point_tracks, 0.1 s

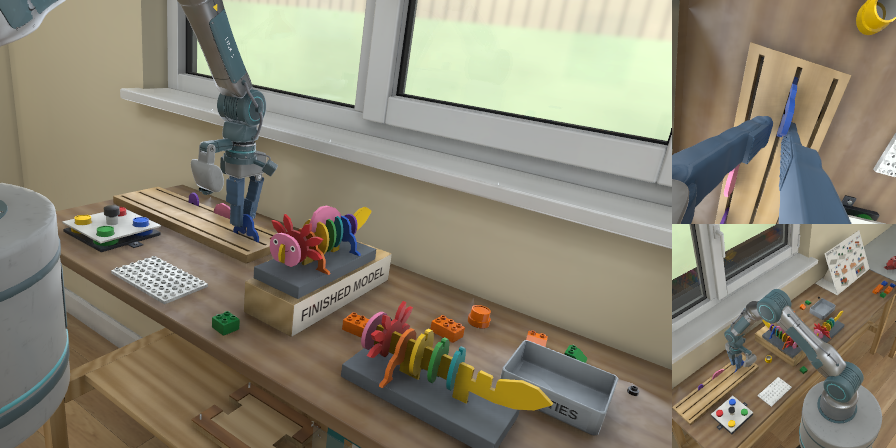R -215 -10 1177, -9 93 35, -59 23 -77, 16. Base. Camera 481, 10 -93 -35
0: (239.0, 165.9, 1.135)
1: (243.3, 216.8, 1.191)
2: (231.3, 220.5, 1.163)
base: (0.000, 0.000, 0.000)

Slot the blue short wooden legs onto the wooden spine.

0: (239.5, 165.8, 1.134)
1: (240.8, 217.4, 1.184)
2: (234.2, 219.5, 1.169)
